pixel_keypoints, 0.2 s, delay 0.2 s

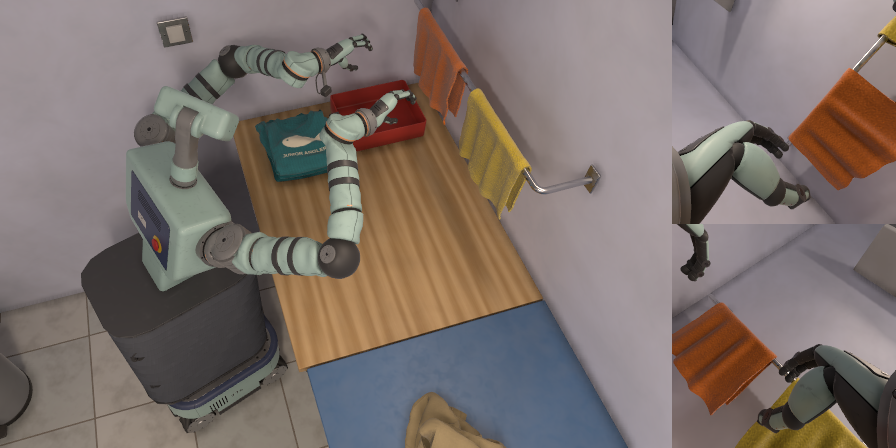R 161 -280 1459, 61 4 79, 55 -74 -39, 49, tips 13 8 104, 18 70 105, 3 70 106. L 67 -440 1572, 61 3 79, -55 74 39, 49, tips 13 -9 104, 18 -70 105, 3 -70 105. Base. Camera 2265, 0 -57 -82

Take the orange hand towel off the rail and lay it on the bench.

R537314500557343499572313501t500500500i500501500 L497233500518266499531236500t500500500i500499500m500500500 B523530401
